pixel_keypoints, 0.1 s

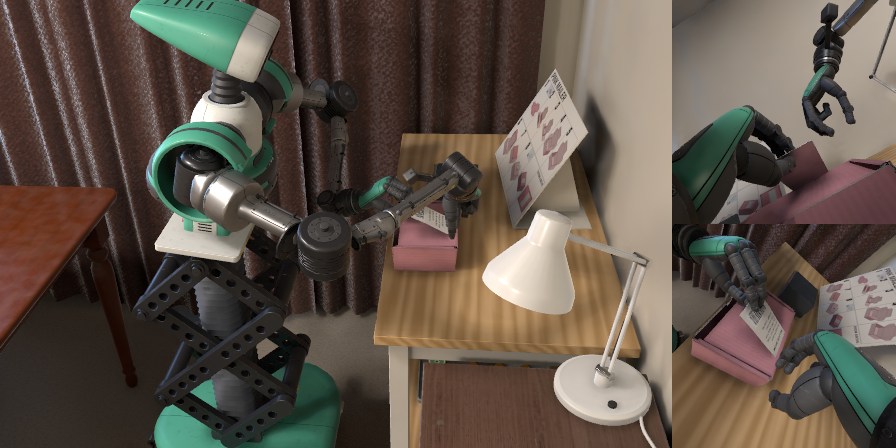R 256 8 1622, 4 85 53, 17 -52 83, 29, tips 15 25 124, 24 69 125, 6 69 126, -10 40 66, -22 39 60. L 184 -39 1729, 90 42 -15, -26 77 59, 0, tips 16 -38 123, 23 -50 125, 6 -49 125, -10 -43 56, -22 -42 51. Base. Camera 1798, -5 -85 -52

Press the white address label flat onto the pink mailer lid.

R617432500614514498615494502t500500500i500500500m500500500r500500500l500500500 L533439497574483502578473502t501490497i499505498m500504498r500500500l500500500 B500500500
